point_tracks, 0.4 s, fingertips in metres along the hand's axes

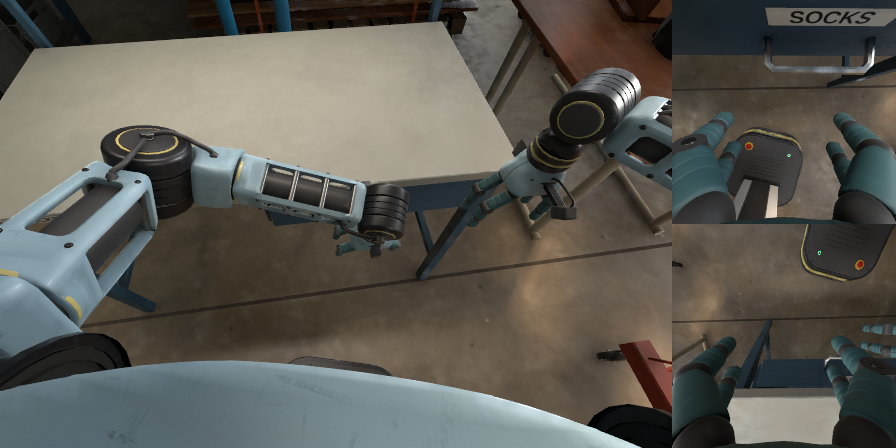R 300 -27 539, -1 50 87, -99 10 -7, 99, tips 18 -58 131, 19 58 131, -19 58 131, -19 -58 131. L 62 37 640, -3 24 97, 99 -10 5, 103, tips 18 59 130, 19 -60 130, -19 -58 131, -19 57 131. Base. Head 7 60. Camera 1346, 0 -50 -87
0: (540.0, 163.8, 0.435)
1: (531.2, 204.8, 0.543)
2: (468.4, 211.4, 0.535)
3 thumb: (0.018, -0.058, 0.131)
4 index: (0.019, 0.058, 0.131)
5 middle: (-0.019, 0.058, 0.131)
6 ring: (-0.019, -0.058, 0.131)
10: (372.1, 227.6, 0.524)
11: (392.0, 237.2, 0.644)
12: (335.5, 243.2, 0.637)
13 thumb: (0.018, 0.059, 0.130)
14 index: (0.019, -0.060, 0.130)
15 middle: (-0.019, -0.058, 0.131)
16 ring: (-0.019, 0.057, 0.131)
base: (0.000, 0.000, 0.000)
head: (0.120, 1.049)

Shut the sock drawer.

0: (540.0, 163.8, 0.435)
1: (531.4, 204.8, 0.542)
2: (468.3, 211.5, 0.535)
10: (334.2, 216.9, 0.465)
11: (363.6, 235.4, 0.582)
12: (302.1, 241.7, 0.575)
13 thumb: (0.019, 0.059, 0.130)
14 index: (0.019, -0.058, 0.131)
16 ring: (-0.019, 0.058, 0.131)
